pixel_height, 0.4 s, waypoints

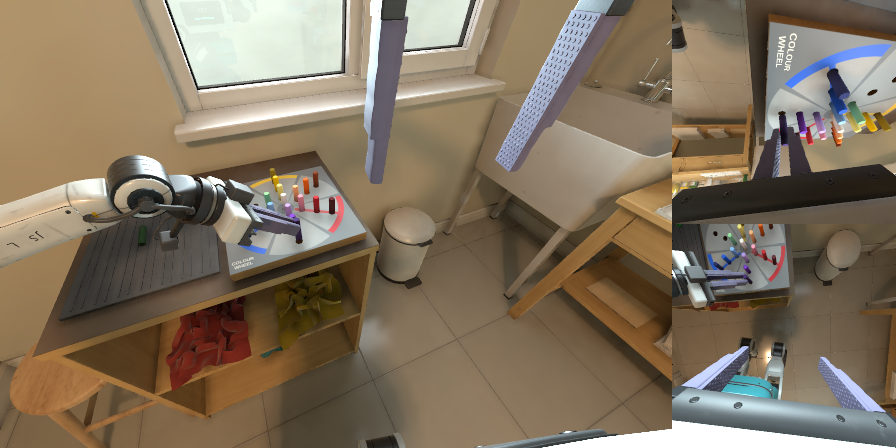R 105 125 210, 0 100 0, 99 0 15, 128. L -95 368 359, 56 71 43, -61 0 79, 13. Base. Camera 449, 0 71 70, 100 0 0

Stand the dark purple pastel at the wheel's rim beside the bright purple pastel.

R444160324 L290231063500500500496 B500500500
